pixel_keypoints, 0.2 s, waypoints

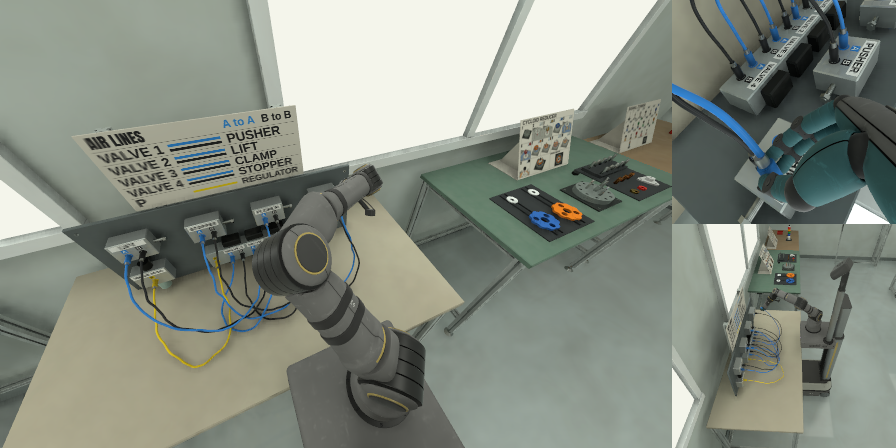R 10 -73 751, 18 -1 98, -96 22 18, 9, tips 13 28 104, 19 49 105, 6 49 105. Base. Camera 758, 0 -69 -72

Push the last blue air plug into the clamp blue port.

R481474495493476497488479494t503521491i498489496m498491496 B500500500
